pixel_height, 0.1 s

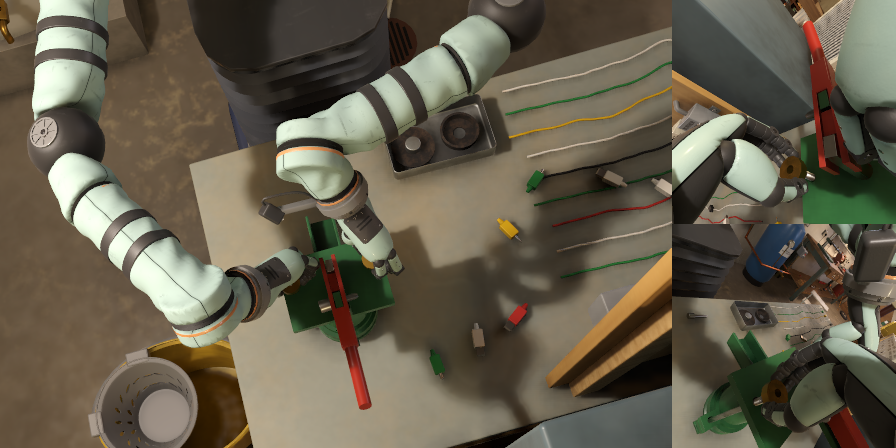R -160 1062 276, 0 100 0, 79 0 62, 20, tips 12 22 104, 20 55 105, 4 55 105. L -52 1062 305, 0 100 -1, -71 1 70, 20, tips 13 -21 104, 21 -53 106, 5 -55 105. Base. Camera 1303, -9 94 32, 100 9 0

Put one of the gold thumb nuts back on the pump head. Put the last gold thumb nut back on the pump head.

R289283237500500500486t502518494i499489497m500491496 L371258241498500502485t502485496i498510497m500506497 B500500500
